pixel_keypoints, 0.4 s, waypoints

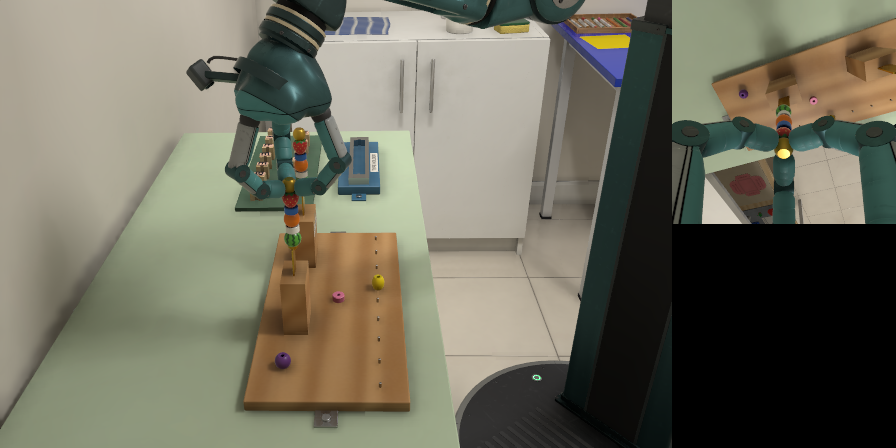R -50 -33 707, 2 87 50, 77 -33 54, 12, tips 0 -14 136, 12 7 136, -13 8 136. Base. Camera 504, -3 -87 -49

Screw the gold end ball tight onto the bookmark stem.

R444289500444465491460442509t500496500i502501500m498501500 B500500500
